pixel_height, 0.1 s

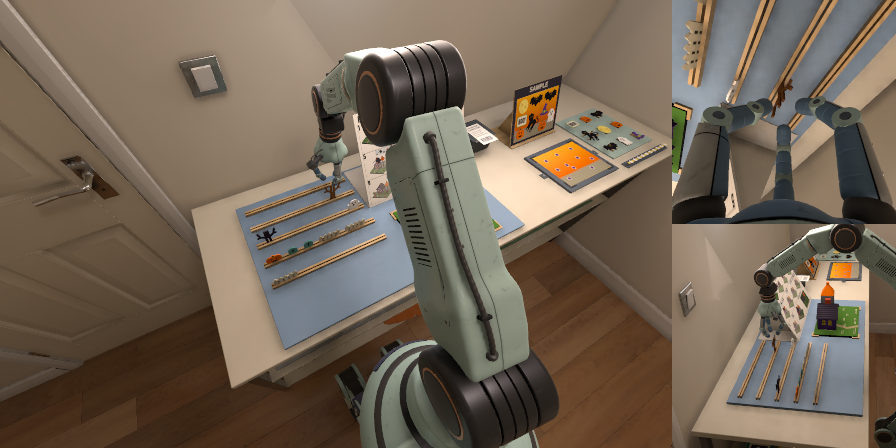R -16 585 590, 0 100 -1, -45 0 89, 30, tips 0 -23 146, 20 11 147, -20 11 147. Base. Camera 709, 0 82 57, 100 0 0

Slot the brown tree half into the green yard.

R330178113501500500501t500499500i500500500m499500500
